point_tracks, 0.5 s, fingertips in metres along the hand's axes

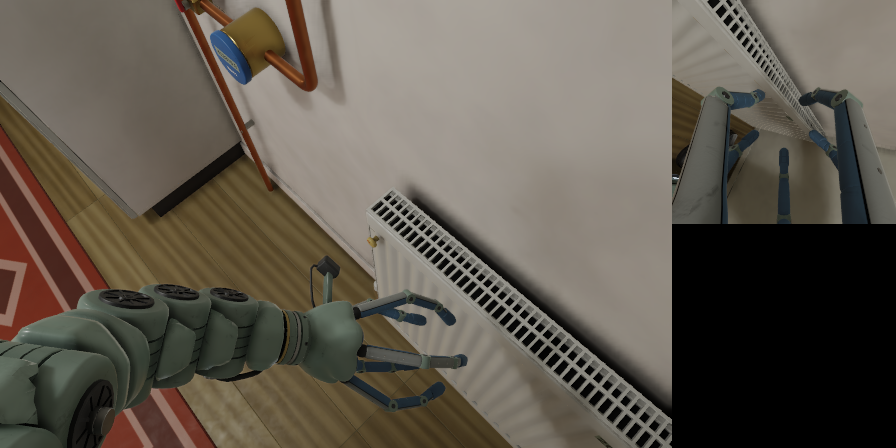R 128 167 629, 87 19 46, 27 59 -76, 83, tips 0 -53 197, 42 -14 195, 26 36 195, -26 36 195, -42 -14 195. Camera 1554, -12 -46 -88
0: (355.0, 342.5, 0.574)
1: (416.2, 320.7, 0.668)
2: (449.6, 382.2, 0.590)
3 thumb: (0.000, -0.053, 0.197)
4 index: (0.042, -0.014, 0.195)
5 middle: (0.026, 0.036, 0.195)
6 ring: (-0.026, 0.036, 0.195)
7 little: (-0.042, -0.014, 0.195)

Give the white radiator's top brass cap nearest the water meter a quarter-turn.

0: (355.5, 343.7, 0.579)
1: (419.2, 327.5, 0.666)
2: (445.4, 376.0, 0.603)
3 thumb: (0.000, -0.037, 0.191)
4 index: (0.036, -0.012, 0.192)
5 middle: (0.022, 0.031, 0.192)
6 ring: (-0.022, 0.031, 0.192)
7 little: (-0.036, -0.012, 0.192)
